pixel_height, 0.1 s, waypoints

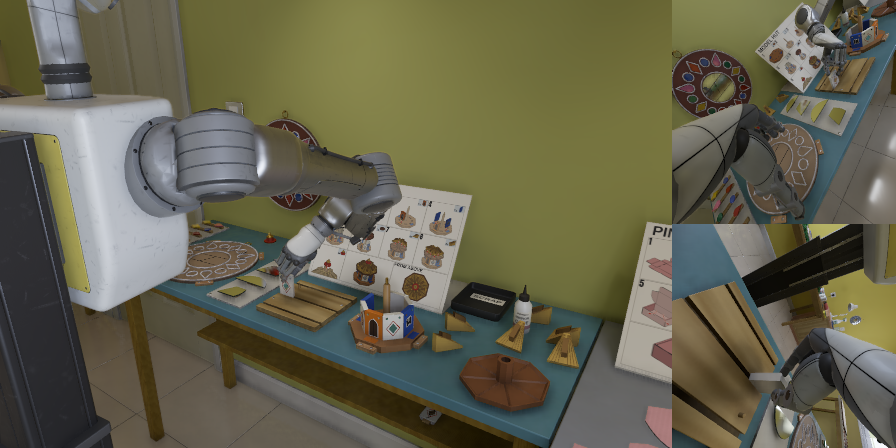R -141 573 1221, -44 84 33, -59 1 -81, 11, tips 15 31 134, 17 70 135, 7 47 80, -11 44 71. L -511 428 1329, 0 100 0, -91 0 -42, 104, tips 9 10 133, 25 -112 135, 6 -113 135, -11 -113 131. Base. Camera 650, -1 33 94, 100 3 0

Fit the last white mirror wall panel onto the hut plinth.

R288274078500500500495t501503500i500497500m500500500r500500500 L157214222500500499500t500500500m500500500
